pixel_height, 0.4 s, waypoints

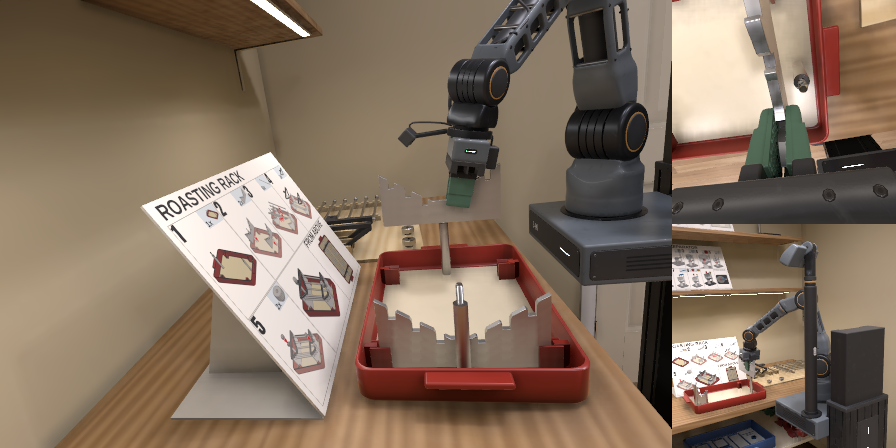R 186 178 670, -21 98 4, 18 0 98, 8. Base. Camera 332, -4 28 96, 99 14 0

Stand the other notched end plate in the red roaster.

R463234090500501499492 B500500500
